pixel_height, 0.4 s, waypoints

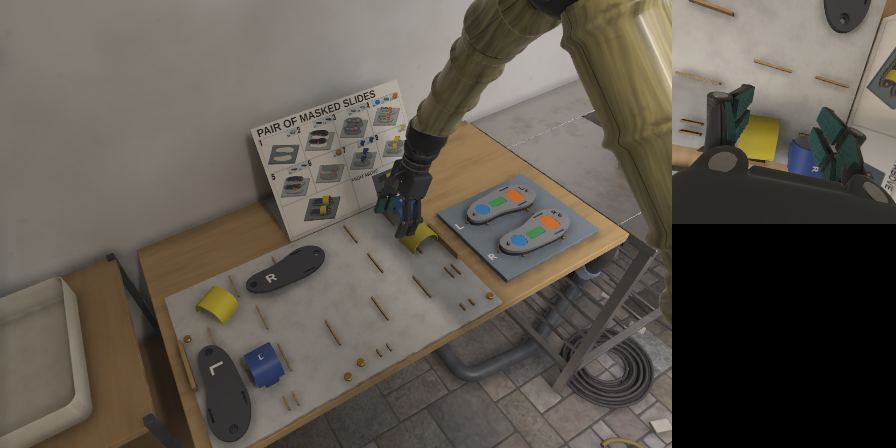R 89 756 748, -27 95 -12, -46 -2 89, 81. Base. Camera 853, -5 71 70, 100 7 0

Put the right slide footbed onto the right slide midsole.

R334238095507493486500 B500500500
